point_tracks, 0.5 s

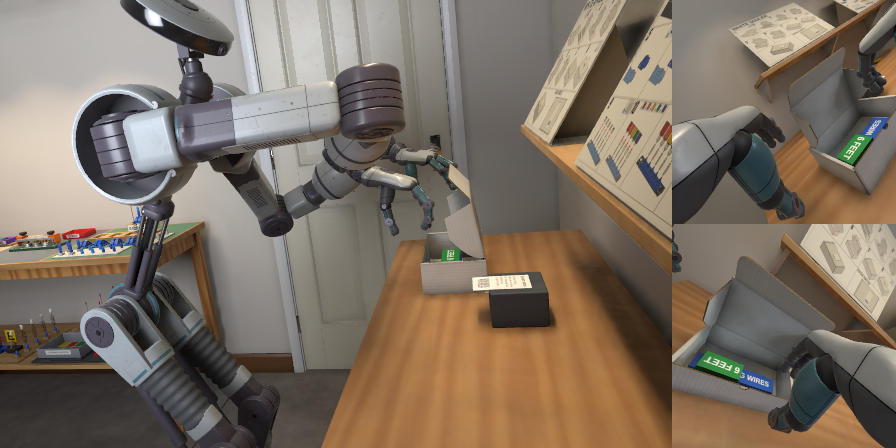R 186 2 1377, 27 96 7, 84 -20 -50, 66, tips 21 15 153, 30 100 155, 6 101 155. L 299 -95 1619, 45 89 -5, -66 37 66, 99, tips 21 2 153, 30 -117 155, 6 -118 155. Base. Camera 495, -13 -96 -23
0: (396.4, 177.6, 1.368)
1: (393.7, 227.0, 1.398)
2: (424.8, 220.2, 1.355)
3: (0.021, 0.015, 0.153)
4: (0.030, 0.100, 0.155)
5: (0.006, 0.101, 0.155)
10: (417.6, 155.0, 1.625)
11: (420.7, 198.9, 1.658)
12: (452.1, 182.6, 1.579)
13: (0.021, 0.002, 0.153)
14: (0.030, -0.117, 0.155)
15: (0.006, -0.118, 0.155)
base: (0.000, 0.000, 0.000)

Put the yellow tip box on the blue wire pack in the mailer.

0: (397.6, 189.8, 1.258)
1: (391.4, 244.3, 1.272)
2: (426.6, 237.3, 1.237)
3: (0.021, 0.015, 0.154)
4: (0.030, 0.101, 0.155)
13: (0.021, 0.002, 0.154)
14: (0.030, -0.118, 0.155)
